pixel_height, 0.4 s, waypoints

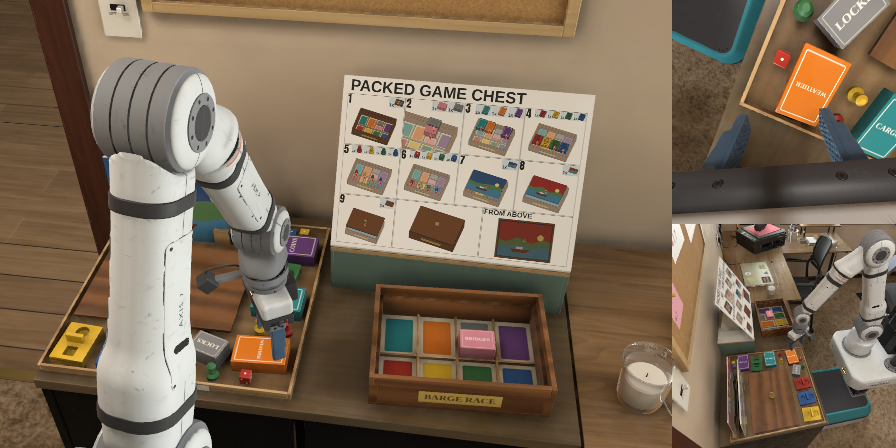R -108 910 819, 0 100 0, -38 0 92, 66. Base. Camera 1007, 0 64 77, 100 0 0

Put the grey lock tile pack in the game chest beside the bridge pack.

R222326097500448501500 B500500500
